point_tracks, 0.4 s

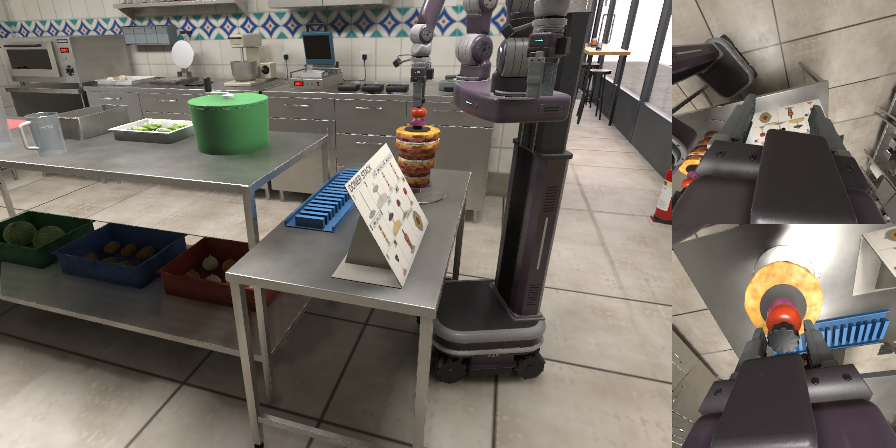R 298 -440 1612, 3 91 42, -34 41 -85, 54. L 472 -306 1035, 1 95 32, -67 25 -70, 77. Base. Camera 1328, -3 -91 -41
0: (419.4, 65.5, 1.562)
1: (419.7, 98.9, 1.644)
2: (415.9, 102.5, 1.581)
10: (546.8, 34.2, 0.996)
11: (531.7, 91.2, 1.001)
12: (546.4, 89.6, 1.069)
base: (0.000, 0.000, 0.000)

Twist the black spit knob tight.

0: (419.2, 65.5, 1.563)
1: (419.4, 99.3, 1.637)
2: (416.4, 102.1, 1.588)
10: (546.8, 34.1, 0.996)
11: (531.7, 91.2, 1.001)
12: (546.4, 89.6, 1.069)
